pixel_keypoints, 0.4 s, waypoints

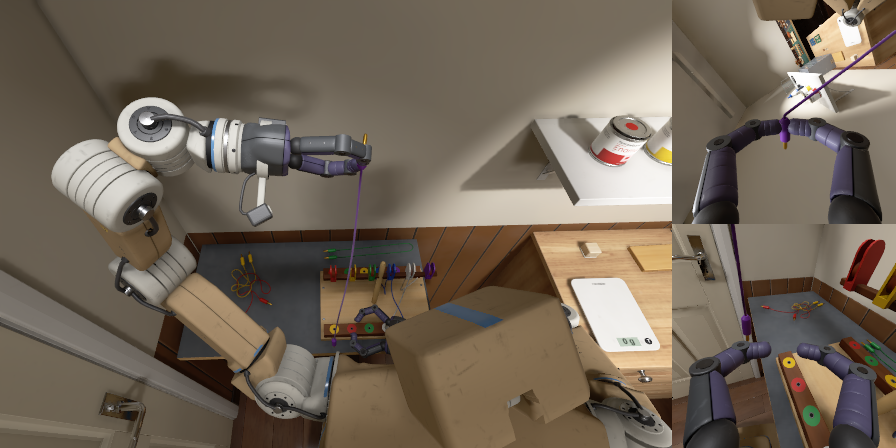R 42 261 866, -92 -7 40, 30 -78 55, 26, tips 0 -22 130, 0 21 131. L 40 -74 410, 98 8 16, -17 8 98, 4, tips 0 12 129, 0 -9 129. Base. Camera 1012, 0 -57 -82

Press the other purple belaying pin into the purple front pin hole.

R562665500t500500500i500500500 L432390500531410495535404505t500483489i500527480 B500500500
